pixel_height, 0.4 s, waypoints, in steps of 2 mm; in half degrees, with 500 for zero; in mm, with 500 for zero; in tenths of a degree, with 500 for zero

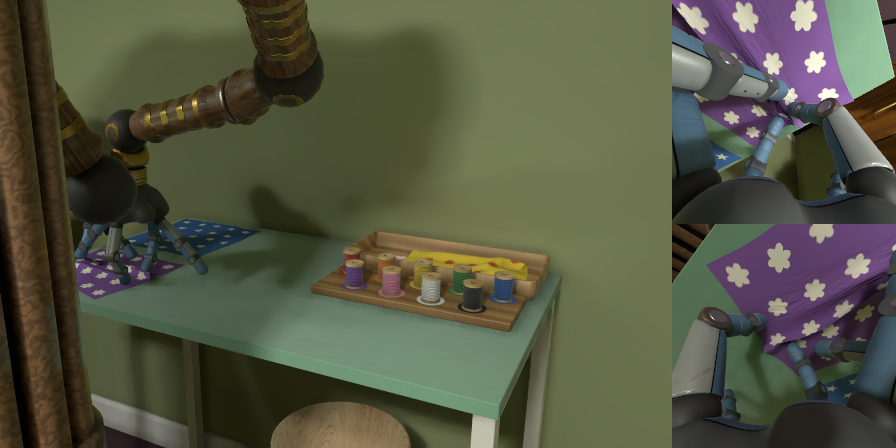R -399 434 1216, 0 100 0, 32 -1 95, 46, tips 0 -46 179, 145 0 157, 0 19 179, -146 0 157. L -566 433 1308, 1 100 1, -33 1 -94, 13, tips 0 19 179, 146 0 158, 0 -14 180, -146 0 158. Base. Camera 1232, 0 27 96, 100 0 0

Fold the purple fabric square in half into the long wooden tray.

R138271397499500500493t500500500i500500500m500492500r499500500 L074255397499500500487t500499499i500500500m500511501r500500500 B500500500
